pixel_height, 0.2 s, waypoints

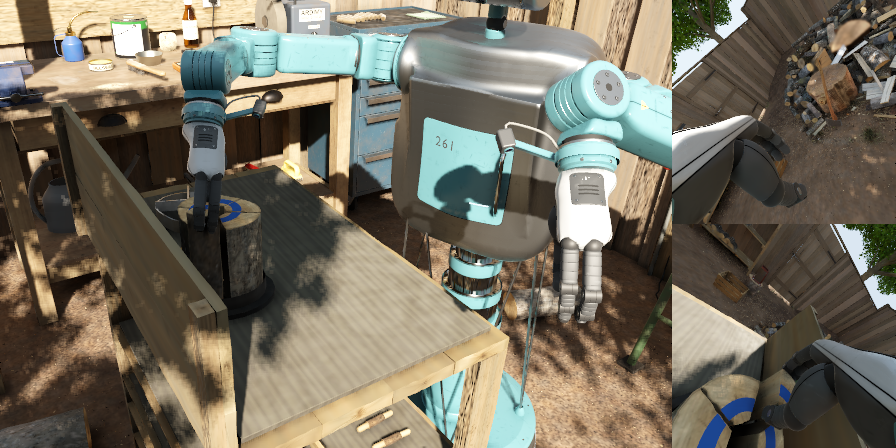R -184 428 805, -9 99 -5, 12 -4 -99, 42, tips 16 18 124, 21 75 125, 4 74 125. L 263 377 541, 5 100 -8, 17 7 98, 47, tips 16 -15 125, 21 -78 126, 4 -78 126. Base. Camera 620, 1 48 88, 100 -2 0

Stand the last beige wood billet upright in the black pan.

R210211192500501499485t502522495i499485497m500492498 L565293243500500500501t500500500i500499500m500500500 B500500500
